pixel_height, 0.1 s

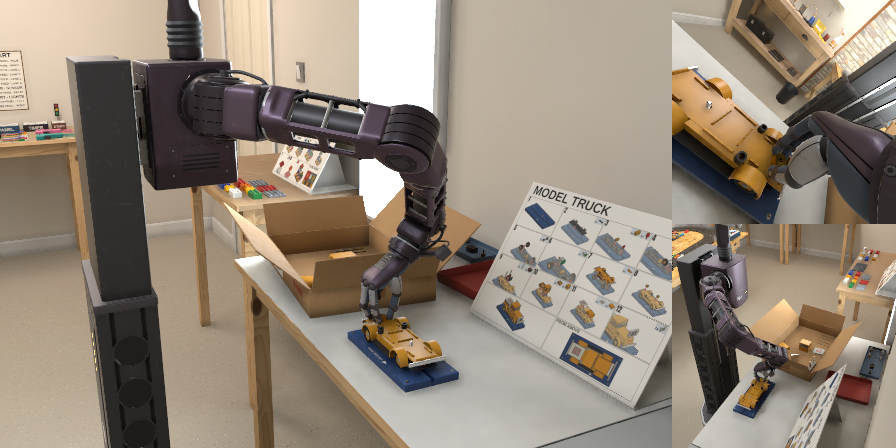R 80 519 1168, 0 100 0, -91 0 -42, 14, tips 13 23 105, 20 48 106, 6 51 106, -8 34 56, -18 33 50. Base. Camera 575, 0 28 96, 100 1 0

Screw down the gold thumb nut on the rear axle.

R381315056500547500486t501509498i499497498m500498498r499500498l500500499 B500500500
